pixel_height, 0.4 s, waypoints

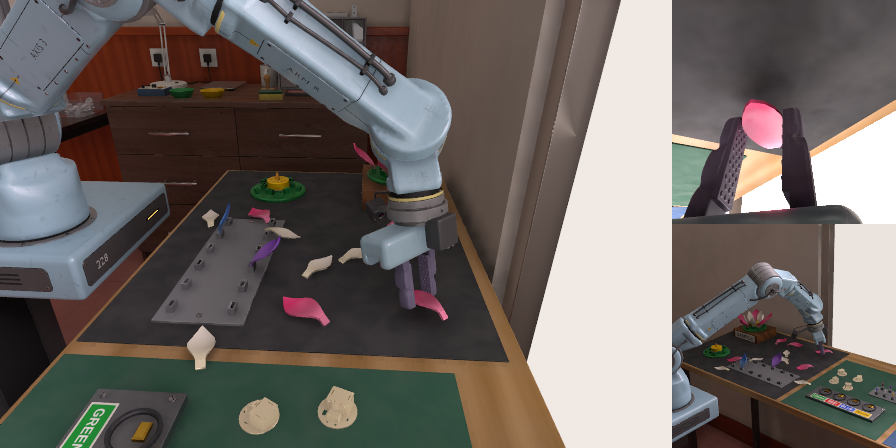R 109 297 432, 15 97 -18, 76 0 65, 28. Camera 324, 0 44 90, 100 0 0

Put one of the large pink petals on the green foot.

R392233061514522509490
